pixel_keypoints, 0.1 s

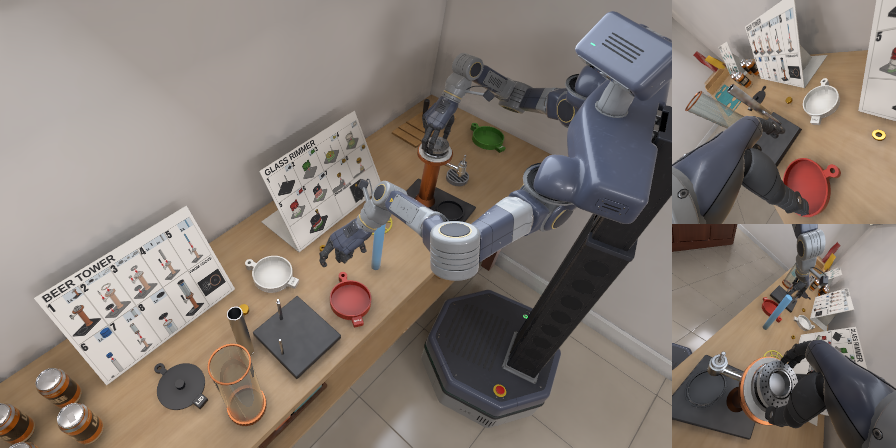R 318 -255 1436, 2 65 76, -71 55 -45, 69, tips 15 7 124, 23 90 125, 6 91 126, -10 43 56, -22 42 51. L 21 87 1277, 0 66 76, 94 -25 22, 96, tips 15 13 123, 24 -105 125, 7 -106 125, -10 -41 66, -22 -39 59. Base. Camera 1196, 0 -65 -76

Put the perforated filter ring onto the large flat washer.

R606333504606373501592388505t501515499i499487500m500497500r500499500l500500500 L507503500t500501500i500498499r500500500l500500500 B500500500
